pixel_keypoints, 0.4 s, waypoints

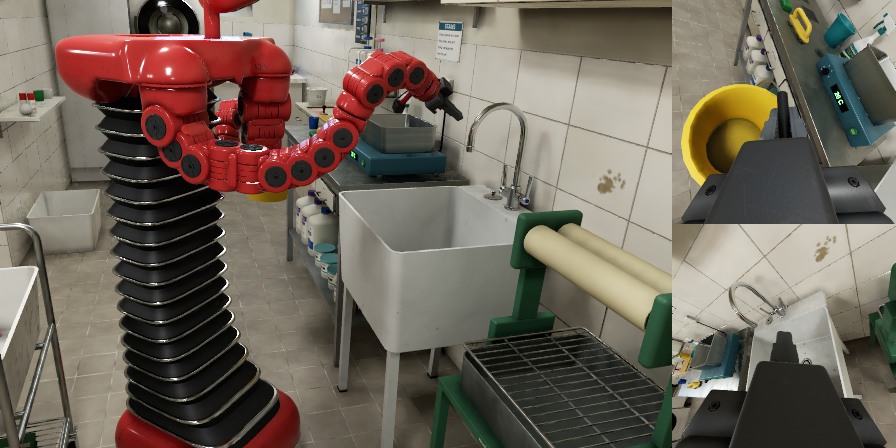R 306 -275 1355, 65 29 71, 13 87 -47, 0. L -252 -352 2129, 36 28 89, 85 -48 -19, 15. Camera 1448, 4 -93 -36

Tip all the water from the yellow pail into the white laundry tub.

R586329521610354520612363520 L428301459452324451447328452
